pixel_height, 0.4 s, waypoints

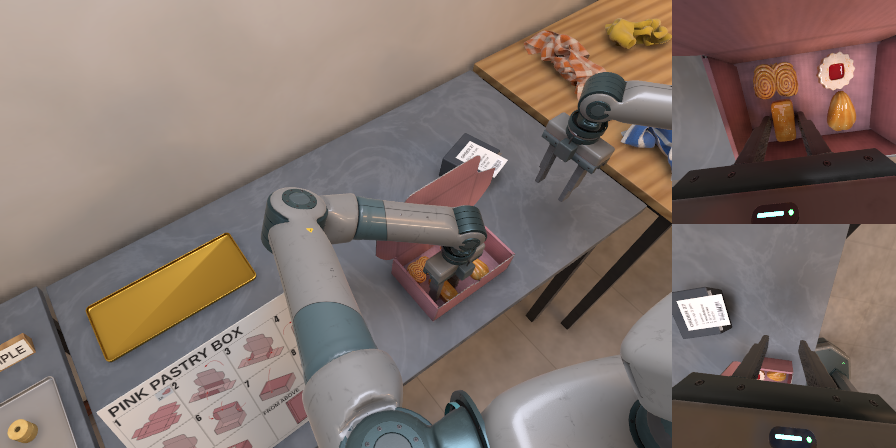R 471 875 685, 0 100 0, 58 0 -82, 56. L 230 1041 514, 0 100 0, 82 0 58, 49. Base. Camera 1057, -2 83 56, 100 2 0

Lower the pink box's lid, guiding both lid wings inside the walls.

R552185182500500500500 L454255164 B500500500
